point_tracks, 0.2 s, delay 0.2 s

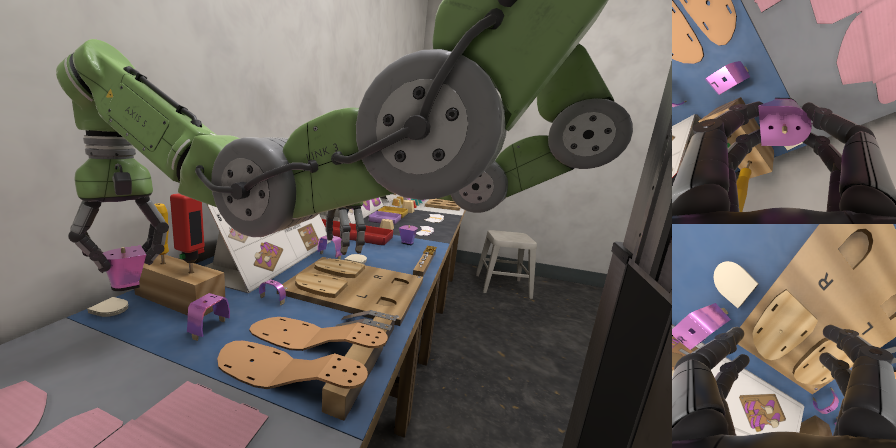R 19 42 840, -4 97 26, 32 26 -91, 88, tips 18 -52 147, 18 52 147, -18 52 147, -18 -52 147. L -324 49 523, -4 96 26, -80 13 -59, 40, tips 19 27 146, 18 -29 146, -18 -29 146, -18 27 146. Base. Camera 347, 4 -97 -26
0: (344.8, 191.8, 0.809)
1: (335.5, 233.8, 0.889)
2: (350.5, 247.1, 0.791)
3: (0.018, -0.052, 0.147)
4: (0.018, 0.052, 0.147)
5: (-0.018, 0.052, 0.147)
6: (-0.018, -0.052, 0.147)
10: (113.5, 176.3, 0.491)
11: (99.8, 258.3, 0.505)
12: (145.4, 251.3, 0.541)
13: (0.019, 0.027, 0.146)
14: (0.018, -0.029, 0.146)
15: (-0.018, -0.029, 0.146)
16: (-0.018, 0.027, 0.146)
base: (0.000, 0.000, 0.000)

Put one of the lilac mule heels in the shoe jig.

0: (344.1, 191.8, 0.807)
1: (334.9, 233.8, 0.887)
2: (349.9, 247.2, 0.789)
3: (0.018, -0.053, 0.147)
4: (0.018, 0.053, 0.147)
5: (-0.018, 0.053, 0.147)
6: (-0.018, -0.053, 0.147)
10: (111.3, 177.3, 0.490)
11: (104.0, 258.6, 0.508)
12: (138.4, 253.2, 0.535)
13: (0.019, 0.010, 0.140)
14: (0.018, -0.004, 0.138)
15: (-0.018, -0.004, 0.138)
16: (-0.018, 0.004, 0.138)
base: (-0.012, -0.020, 0.000)
